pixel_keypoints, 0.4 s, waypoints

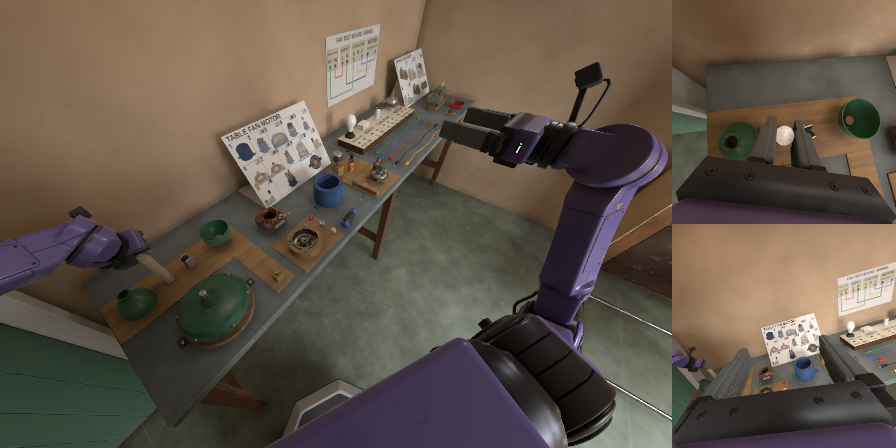R 232 -189 416, -71 -48 52, 71 -48 51, 94. L -517 74 588, -33 20 92, 82 -43 38, 23. Base. Camera 1432, 0 -66 -75

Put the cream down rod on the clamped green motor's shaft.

R699375498610359498636336498 L252510376295519397285524412
